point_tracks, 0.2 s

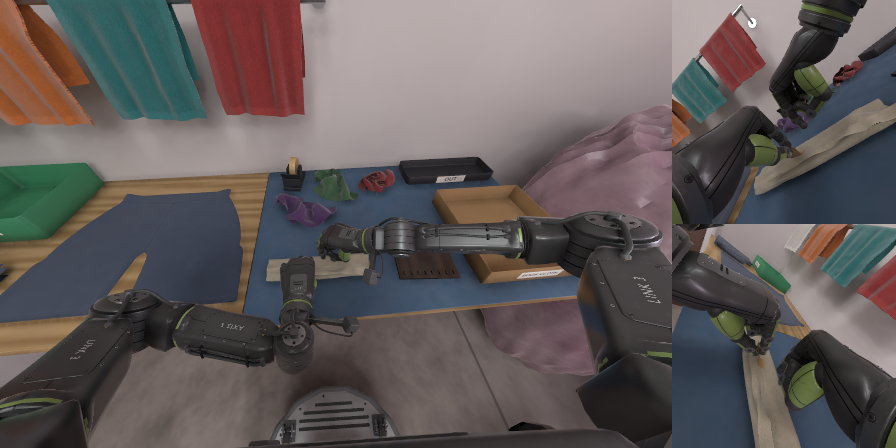R -29 88 603, -34 53 77, -84 -55 0, 0, tips 21 45 81, 17 51 123, 6 44 74, -10 40 66, -22 39 60. L -72 117 583, -6 7 100, 6 100 -7, 0, tips 13 -41 125, 16 -53 126, 6 -45 63, -10 -43 56, -22 -41 51. Base. Head -3 46. Camera 1343, 0 -69 -72
0: (340.5, 233.3, 0.510)
1: (327.4, 257.5, 0.603)
2: (321.2, 253.5, 0.603)
3: (0.021, 0.045, 0.081)
4: (0.017, 0.051, 0.123)
5: (0.006, 0.044, 0.074)
6: (-0.010, 0.040, 0.066)
7: (-0.022, 0.039, 0.060)
10: (303.5, 275.5, 0.463)
11: (307.6, 272.0, 0.582)
12: (307.2, 264.2, 0.583)
13: (0.013, -0.041, 0.125)
14: (0.016, -0.053, 0.126)
15: (0.006, -0.045, 0.063)
16: (-0.010, -0.043, 0.056)
17: (-0.022, -0.041, 0.051)
base: (0.000, 0.000, 0.000)
head: (-0.051, 0.805)

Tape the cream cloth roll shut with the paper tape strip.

0: (337.6, 234.2, 0.512)
1: (324.9, 258.2, 0.605)
2: (318.7, 254.2, 0.605)
4: (0.014, 0.051, 0.123)
10: (303.6, 279.7, 0.465)
11: (307.7, 275.4, 0.583)
12: (307.3, 267.6, 0.585)
13: (0.017, -0.065, 0.116)
14: (0.021, -0.029, 0.115)
15: (0.006, -0.045, 0.062)
17: (-0.021, -0.041, 0.051)
